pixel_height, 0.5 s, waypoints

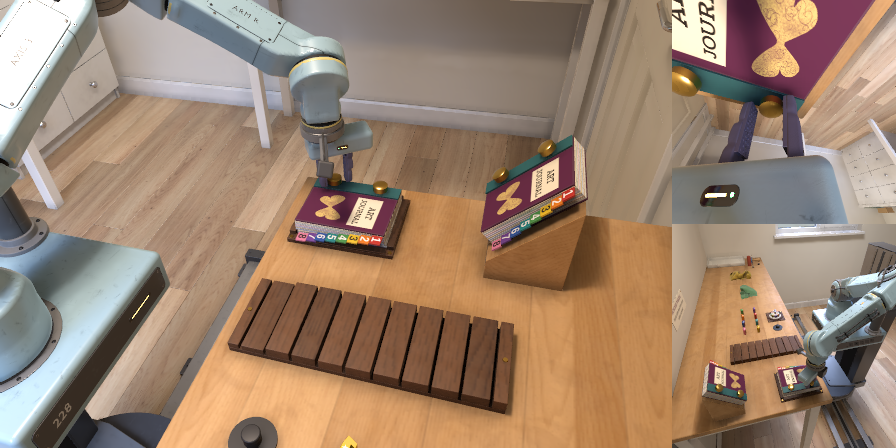R -48 553 742, 0 100 1, -96 0 -27, 31. Base. Camera 611, -4 66 75, 100 6 0

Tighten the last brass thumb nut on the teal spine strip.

R331180057500388499500 B500500500
